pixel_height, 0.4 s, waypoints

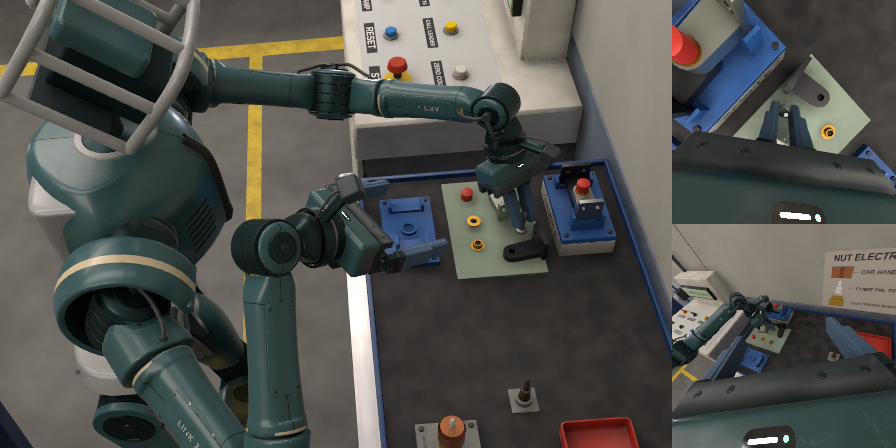R 34 819 715, 76 40 51, 55 1 -83, 110. L 242 1134 978, 24 91 -34, -82 0 -57, 15. Base. Camera 1173, -5 75 65, 100 7 0

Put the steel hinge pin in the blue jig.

R406217353 L522216042500500500485
